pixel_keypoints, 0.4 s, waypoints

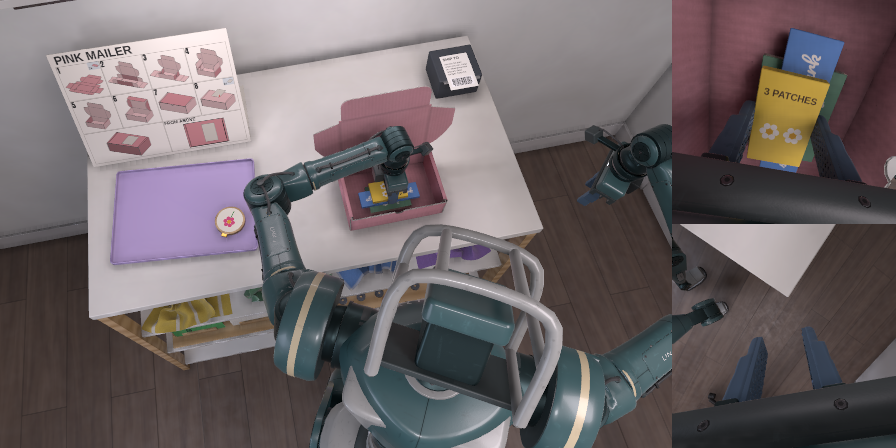R 527 -67 1122, -11 33 94, 53 -78 33, 35. L 133 -88 1349, 1 41 91, 20 89 -40, 52. Base. Camera 2032, -2 -41 -91

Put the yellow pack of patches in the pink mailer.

R785415500745465501755436500 L556410500556470497547424503 B500500500
